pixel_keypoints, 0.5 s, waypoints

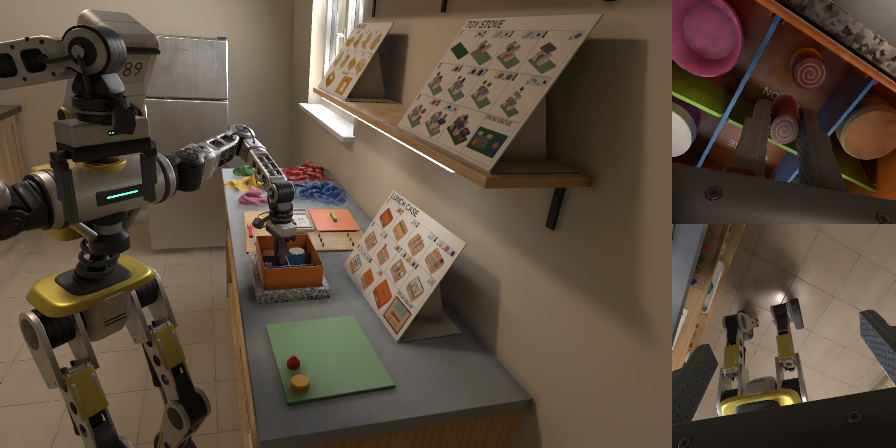R -326 -31 675, -7 93 37, -57 27 -78, 110. L -170 102 1396, -7 93 37, -54 -34 77, 21. Base. Camera 697, 7 -93 -37

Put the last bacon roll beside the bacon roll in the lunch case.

R267344499 L444507508440558505445564510 B500500500
